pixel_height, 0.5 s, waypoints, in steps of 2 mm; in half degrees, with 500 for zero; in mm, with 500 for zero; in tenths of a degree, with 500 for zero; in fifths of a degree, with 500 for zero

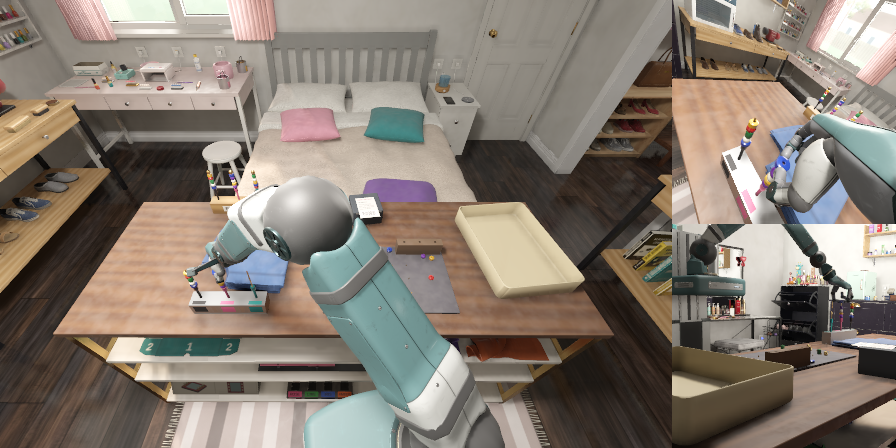R -333 678 473, -23 97 -12, -47 0 88, 8, tips 17 28 106, 19 57 108, 7 45 65. Base. Head -8 47. Camera 1680, 0 71 70, 100 0 0

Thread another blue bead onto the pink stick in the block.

R216274496500500500496t500502499i500496497m500500500 B500500500
